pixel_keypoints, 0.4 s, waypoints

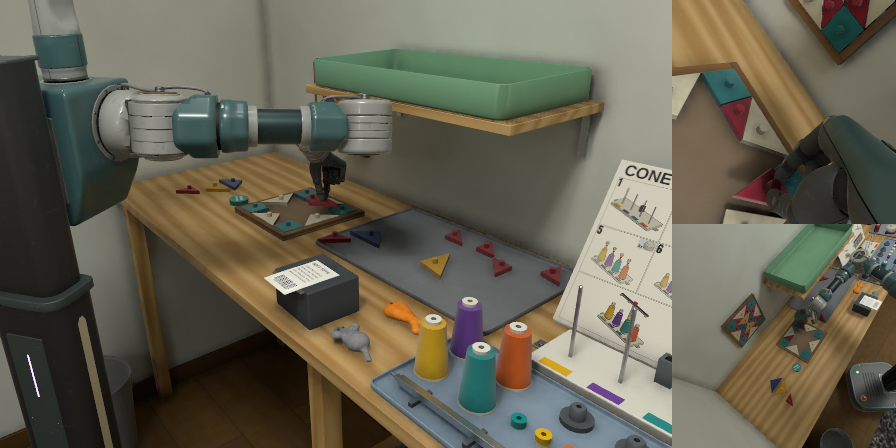R -30 -75 1461, 3 92 40, 42 -37 83, 1, tips 15 35 124, 16 58 125, 7 45 63, -10 43 56, -22 42 51. Base. Camera 558, -3 -92 -39

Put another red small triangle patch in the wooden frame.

R485390500486459503488457498t501508497i501492497m500499500r500500500l500500500 B500500500
